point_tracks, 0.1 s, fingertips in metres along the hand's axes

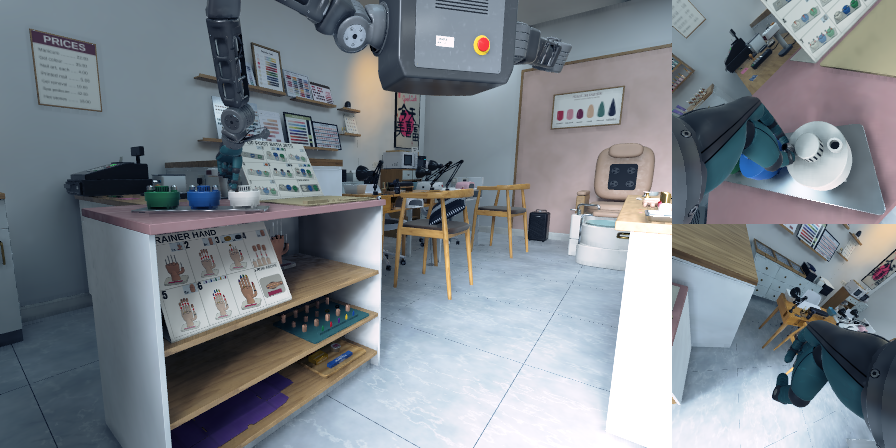R 476 -576 1546, 0 99 15, -24 -15 96, 11, tips 17 29 107, 17 65 108, 7 44 74, -10 40 66. L -324 -120 1074, -6 98 18, 55 18 -82, 6, tips 16 -32 124, 16 -60 125, 7 -45 63, -10 -43 55. Base. Camera 916, 0 -99 -15
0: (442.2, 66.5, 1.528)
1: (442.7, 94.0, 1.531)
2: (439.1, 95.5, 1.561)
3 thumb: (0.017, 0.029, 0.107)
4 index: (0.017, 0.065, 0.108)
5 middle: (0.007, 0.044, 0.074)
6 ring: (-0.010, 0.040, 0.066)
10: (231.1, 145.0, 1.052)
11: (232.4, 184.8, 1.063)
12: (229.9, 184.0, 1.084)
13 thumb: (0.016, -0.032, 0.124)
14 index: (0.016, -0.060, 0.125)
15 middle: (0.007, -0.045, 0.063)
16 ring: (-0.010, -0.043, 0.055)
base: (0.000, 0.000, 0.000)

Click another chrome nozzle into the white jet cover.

0: (442.2, 66.5, 1.528)
1: (442.8, 94.0, 1.531)
2: (439.1, 95.4, 1.561)
3 thumb: (0.017, 0.028, 0.107)
4 index: (0.018, 0.065, 0.108)
5 middle: (0.007, 0.044, 0.073)
6 ring: (-0.010, 0.040, 0.065)
10: (232.2, 146.4, 1.053)
11: (233.2, 186.0, 1.067)
12: (231.2, 185.4, 1.083)
13 thumb: (0.020, -0.060, 0.113)
14 index: (0.022, -0.032, 0.112)
15 middle: (0.007, -0.045, 0.064)
16 ring: (-0.010, -0.043, 0.056)
